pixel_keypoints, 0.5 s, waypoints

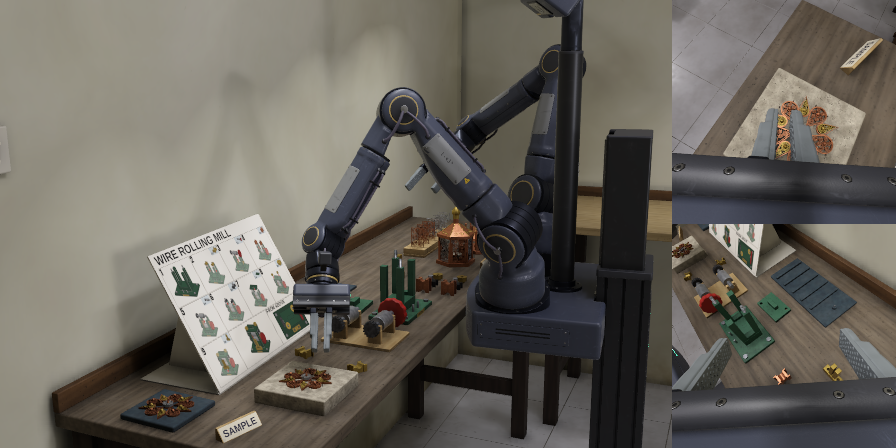R 232 -100 2201, -64 71 -30, -50 -9 86, 110. L -30 232 1572, -2 86 -51, -100 0 2, 12. Camera 670, -2 -98 -22

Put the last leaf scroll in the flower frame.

R612397500600445500571441500 L485539504460621505507622504
